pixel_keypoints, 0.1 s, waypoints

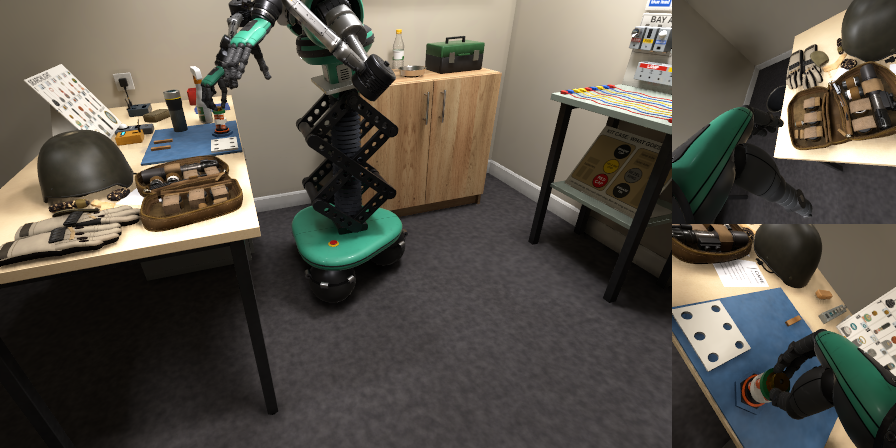R -439 -441 1459, 6 86 50, -73 38 -56, 18, tips 15 30 124, 24 62 125, 6 64 125, -11 43 56, -22 42 51. L -220 -368 990, 5 87 50, 69 -39 61, 96, tips 15 12 123, 21 -106 124, 4 -106 125, -12 -107 122, -28 -104 102. Base. Camera 1207, -5 -86 -51

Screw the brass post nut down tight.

R375272499385323492379323506t502511497i499495499m500493497r500500500l501499501 L405204500431277500393288500 B500500500
